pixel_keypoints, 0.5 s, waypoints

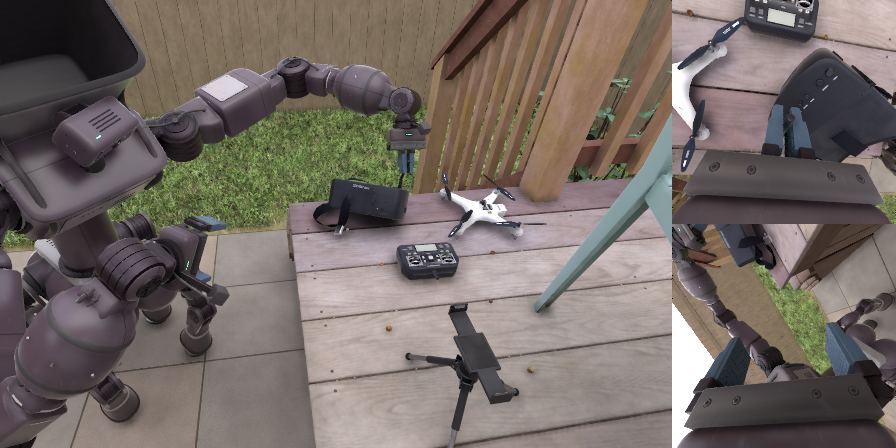R -234 47 726, 30 -9 95, -33 92 19, 93. L 189 -149 1080, 3 99 12, -99 4 -10, 7. Camera 1483, 2 -78 -63

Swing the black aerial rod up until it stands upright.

R323556499379494500362579500 L563347550564407512571407511
